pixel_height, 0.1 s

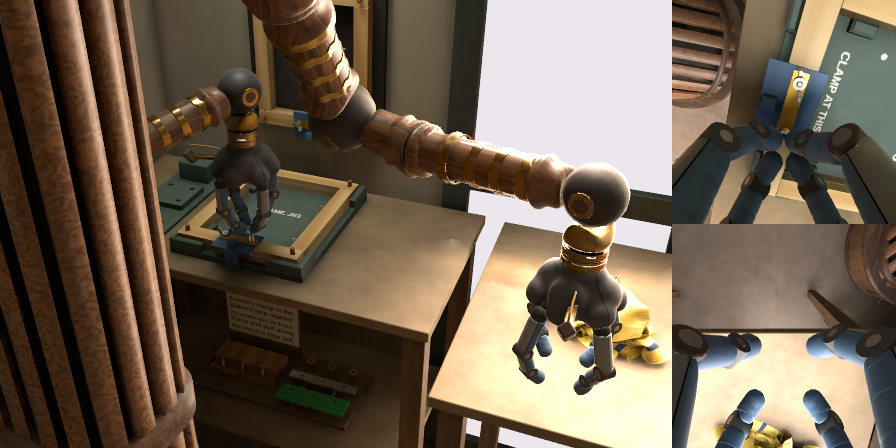R 323 758 840, 0 100 0, -38 0 93, 65, tips 0 -42 179, 42 0 179, 0 42 179, -42 0 179. L -182 801 1317, 0 100 0, -61 0 79, 11, tips 0 15 178, 17 1 178, 0 -15 177, -17 0 178. Base. Camera 895, -1 52 85, 100 1 0

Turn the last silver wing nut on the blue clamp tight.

R562363137500500500501t500500500i499500500m500500500r500500500 L249221095500453500503t500501500i501499500m500498501r500500500
